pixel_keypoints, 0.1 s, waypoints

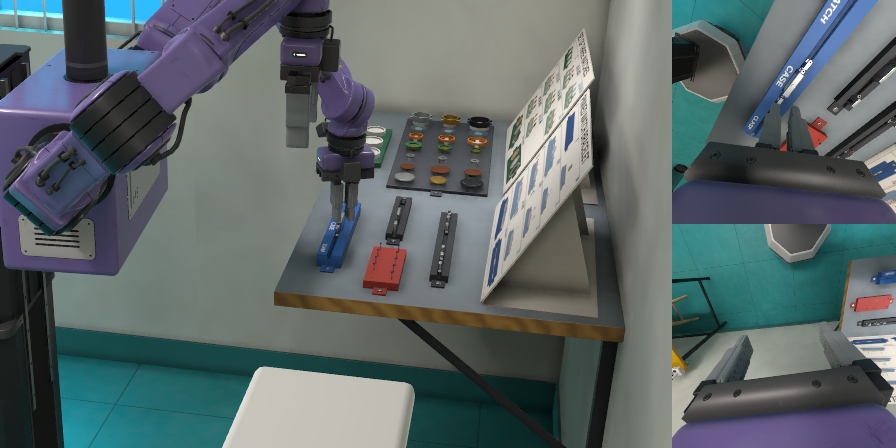R -45 -130 1470, -4 91 40, 8 -40 91, 94. L 13 -20 2027, -4 92 40, 96 -7 26, 14. Base. Camera 868, 3 -91 -40

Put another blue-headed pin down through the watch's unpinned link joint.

R467219499 L523393496523481501517491491 B500500499
